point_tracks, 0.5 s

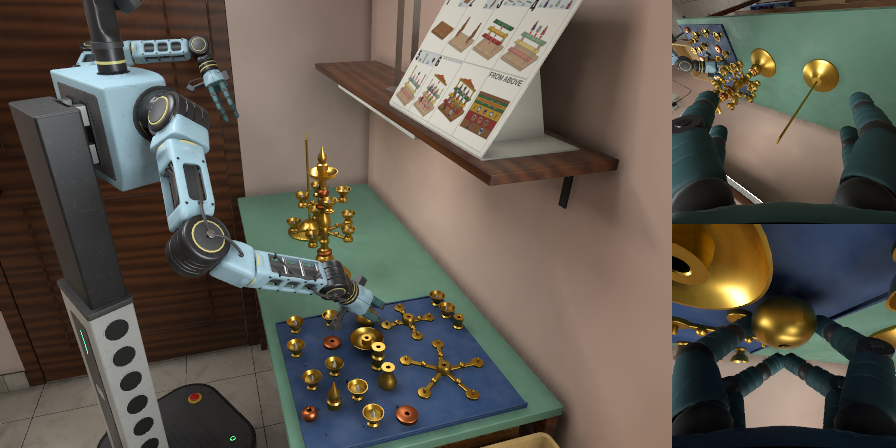R 85 218 1198, 43 44 79, -77 -28 57, 46, tips 19 -31 130, 19 31 131, -19 6 124, -19 -6 124. L -349 -366 1526, 41 91 -2, -7 5 100, 112, tips 19 66 131, 19 -66 131, -19 -66 131, -19 66 131. Base. Camera 782, -1 -89 -45
0: (349.3, 293.9, 1.103)
1: (379.2, 313.9, 1.179)
2: (358.0, 303.9, 1.217)
3: (0.019, -0.031, 0.130)
4: (0.019, 0.031, 0.131)
5: (-0.019, 0.006, 0.124)
6: (-0.019, -0.006, 0.124)
10: (211.8, 76.2, 1.528)
11: (230.1, 115.4, 1.592)
12: (223.6, 103.6, 1.461)
13: (0.019, 0.066, 0.131)
14: (0.019, -0.066, 0.131)
15: (-0.019, -0.066, 0.131)
16: (-0.019, 0.066, 0.131)
base: (0.000, 0.000, 0.000)

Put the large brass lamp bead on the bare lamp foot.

0: (348.9, 281.1, 1.091)
1: (377.3, 300.6, 1.171)
2: (360.8, 293.0, 1.200)
3: (0.019, -0.005, 0.124)
4: (0.019, -0.005, 0.118)
5: (-0.019, -0.003, 0.121)
6: (-0.019, 0.003, 0.120)
10: (211.8, 76.2, 1.529)
11: (230.1, 115.4, 1.592)
12: (223.6, 103.6, 1.461)
